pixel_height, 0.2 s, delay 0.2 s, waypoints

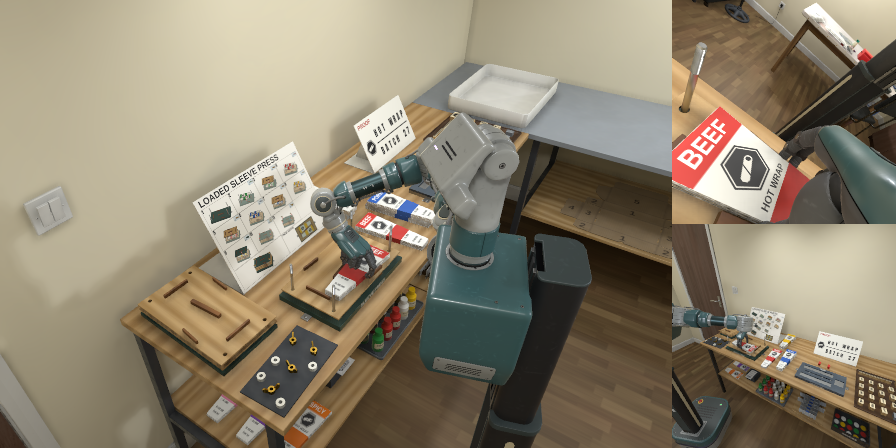R 57 992 1077, 0 100 0, 82 0 -57, 66, tips 15 7 124, 24 88 126, 6 86 125, -11 42 56, -22 42 51. Base. Camera 1062, 0 61 79, 100 0 0

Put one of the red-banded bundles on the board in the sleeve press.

R356266069499499501486t501512500i500494500m500494499r500500500l501500501 B500500500
